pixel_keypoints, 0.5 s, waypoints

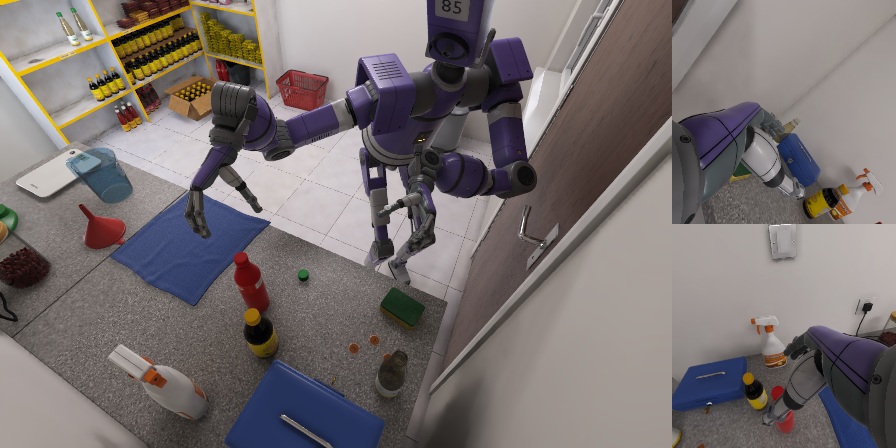R -201 -10 612, 36 89 29, -81 45 -37, 92, tips 15 -6 124, 21 99 125, 4 102 125, -12 102 122. L 141 7 731, -80 54 -27, -59 -62 52, 86, tips 15 4 124, 21 -97 126, 4 -97 125, -12 -98 122. Camera 1632, 0 -65 -76

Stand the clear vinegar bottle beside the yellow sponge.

R406464545463518494426560499t500519502i500489502m500493500r500497500 L597463500544481502578526497t500500500i500500500m500500500r500500500
